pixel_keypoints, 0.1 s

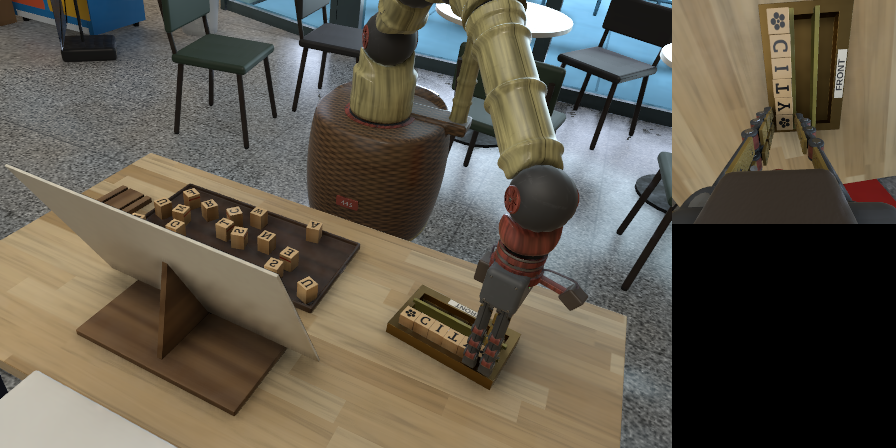R 228 192 819, -8 81 59, 59 -43 68, 34. Base. Camera 668, 7 -81 -59

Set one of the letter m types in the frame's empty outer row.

R671593492641695493656664493 B500500500
